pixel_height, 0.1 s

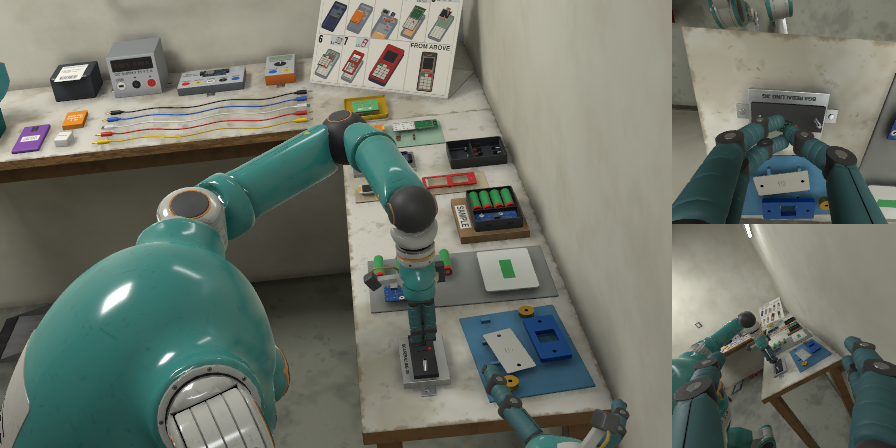R 168 713 759, 7 7 99, 90 42 -10, 126, tips 0 -75 146, 12 74 147, -12 74 147. L 41 927 1157, 1 100 0, -4 0 100, 0, tips 0 8 146, 12 -8 148, -12 -1 145. Base. Camera 995, -6 52 85, 99 11 0

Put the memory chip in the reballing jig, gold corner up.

L422332066498495500500t500491496i500509495m500502498 B500500500
